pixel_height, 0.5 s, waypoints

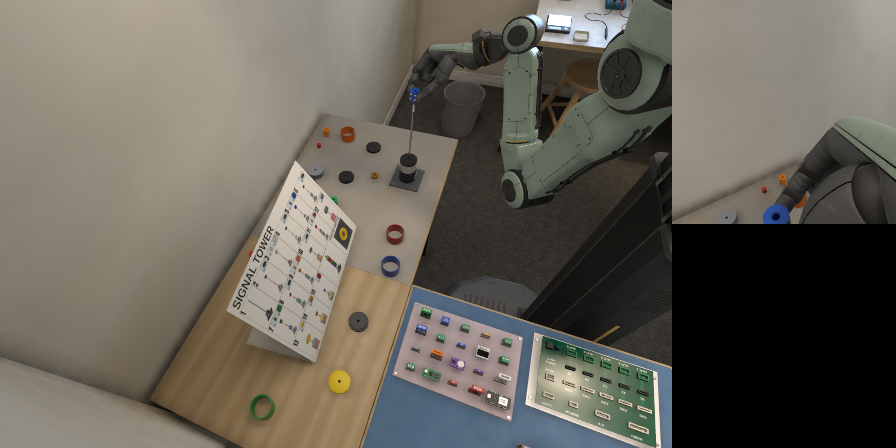R 153 620 831, -62 73 -28, -42 0 91, 8, tips 20 38 149, 21 76 150, 8 54 76, -14 51 68. Base. Camera 960, -8 82 57, 100 9 0

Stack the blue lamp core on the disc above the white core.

R412135185500500499492t501512497i502490497m500500501r500500500 B500500500
